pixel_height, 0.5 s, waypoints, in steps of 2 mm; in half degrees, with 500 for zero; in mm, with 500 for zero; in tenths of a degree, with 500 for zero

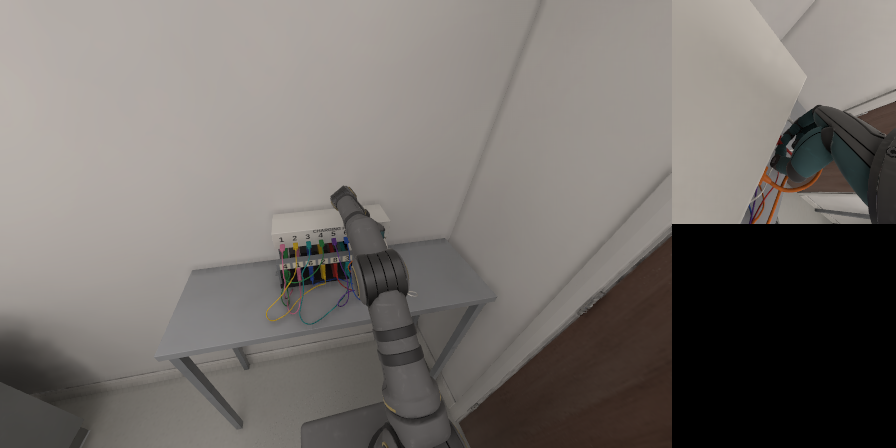R 128 516 589, 1 100 -5, 99 0 12, 0, tips 15 32 90, 16 45 91, 5 36 60. Base. Camera 1543, 0 59 81, 100 0 0

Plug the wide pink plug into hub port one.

R371242514t501508496i502492495m500500495 B500500500
